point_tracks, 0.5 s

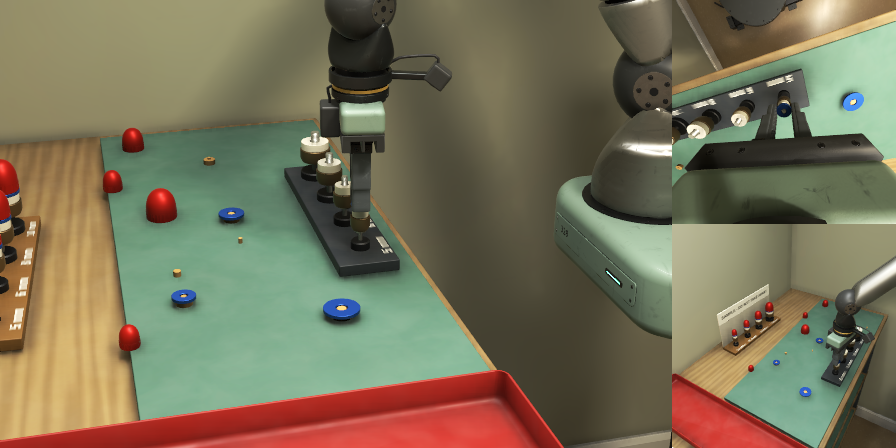R 28 -32 1245, 1 91 41, 4 41 -91, 21. Camera 1435, -1 -91 -41
0: (359.3, 95.1, 1.196)
1: (358.2, 188.4, 1.263)
2: (360.3, 201.9, 1.226)

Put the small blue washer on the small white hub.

0: (359.3, 98.2, 1.197)
1: (357.9, 189.3, 1.270)
2: (360.6, 206.9, 1.222)
